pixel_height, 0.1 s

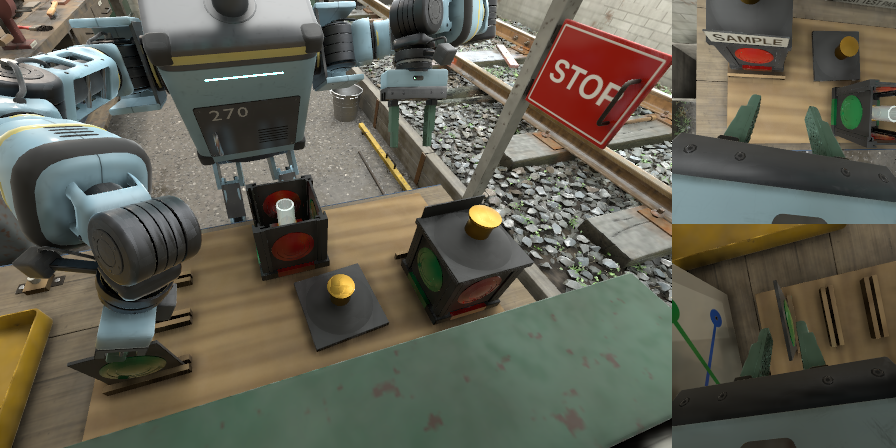R -271 406 160, -49 87 -12, -29 -3 96, 30. L 155 317 517, 6 87 -50, -99 0 -12, 55. Base. Camera 578, 3 73 68, 100 -3 0

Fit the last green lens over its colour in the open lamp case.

R118338171500500500500 L410139261 B500500500
